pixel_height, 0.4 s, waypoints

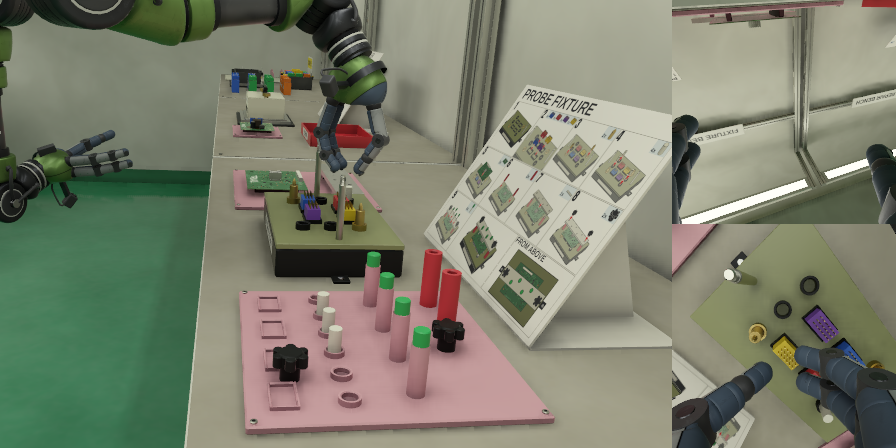R 31 188 970, -2 100 1, -89 -3 46, 17, tips 0 -18 146, 12 17 147, -12 16 146. L -413 246 1277, 86 -31 41, -47 -14 87, 126, tips 0 75 145, 12 -74 147, -12 -74 147. Base. Camera 325, 2 28 96, 100 -6 0

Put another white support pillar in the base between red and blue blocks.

R342166152500503500501t500500500i500501500m500500500 L114146079t500500500i500500500m500500500
